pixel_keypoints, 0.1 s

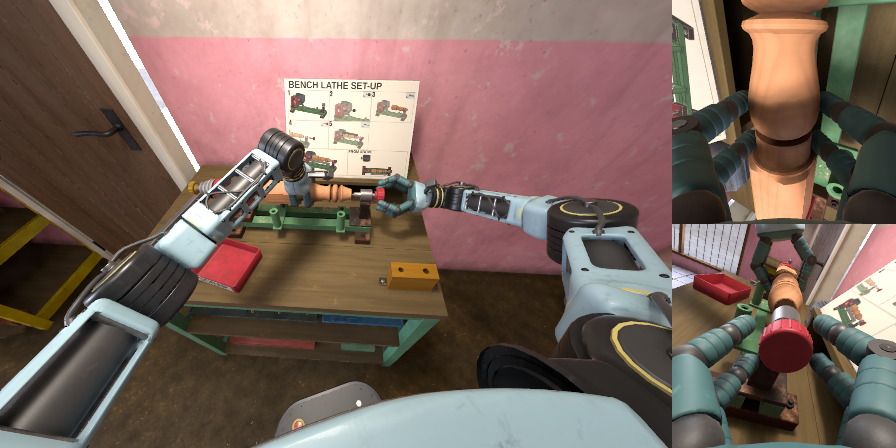R 132 -81 647, -100 -4 5, 5 -95 30, 44, tips 19 -29 131, 19 30 131, -19 30 131, -19 -30 131. L -88 -93 651, 8 22 97, -5 97 -22, 46, tips 19 31 130, 19 -31 131, -19 -29 131, -19 28 130. Base. Head -16 49. Camera 587, 0 -65 -76

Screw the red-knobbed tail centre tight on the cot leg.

R586458500544470529545442470t500500500i500499500m500499500r500500500 L458424499467463502469438497t500477494i500538485m500535486r500466486 B500500500
